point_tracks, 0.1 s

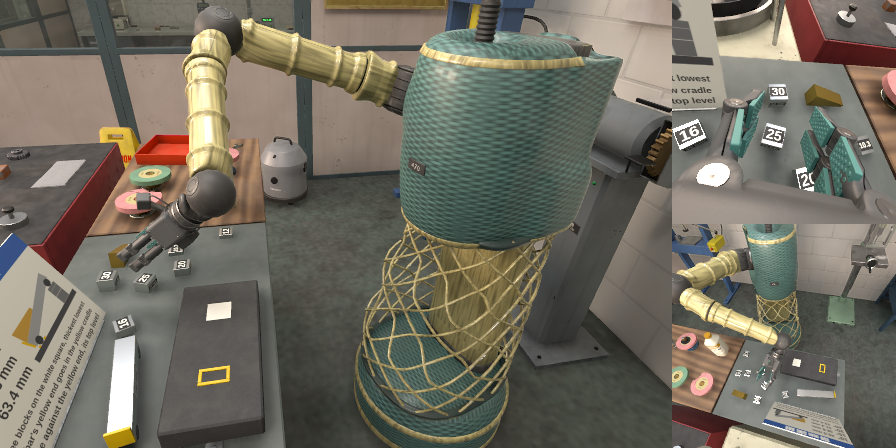R -401 53 835, -77 47 44, 16 -53 83, 55. Camera 598, 2 -85 -53
0: (174.6, 221.6, 0.782)
1: (129.6, 259.9, 0.803)
2: (150.2, 238.7, 0.866)

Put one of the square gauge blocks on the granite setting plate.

0: (173.6, 226.1, 0.787)
1: (128.9, 264.1, 0.809)
2: (149.4, 242.6, 0.872)
